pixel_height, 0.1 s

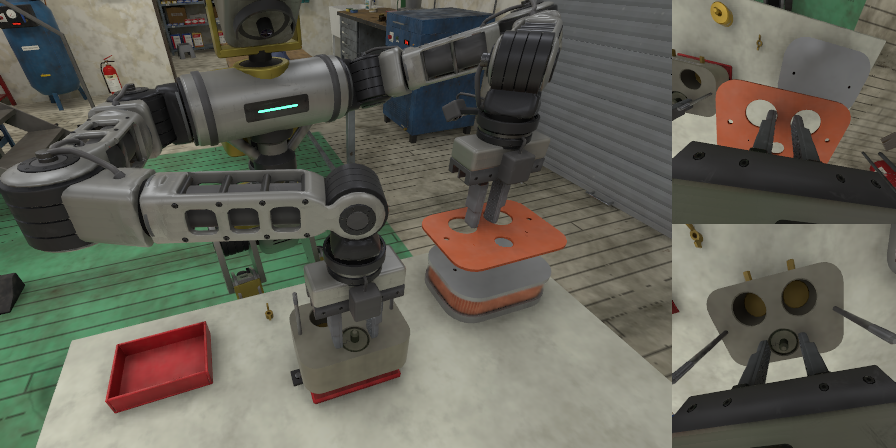R 12 403 305, 0 100 0, 95 0 31, 40. L 203 305 429, -1 100 0, 95 0 30, 22. Base. Camera 521, -2 59 81, 100 3 0

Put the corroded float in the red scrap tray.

R354331118500500500460 L481215216500500500478 B500500500
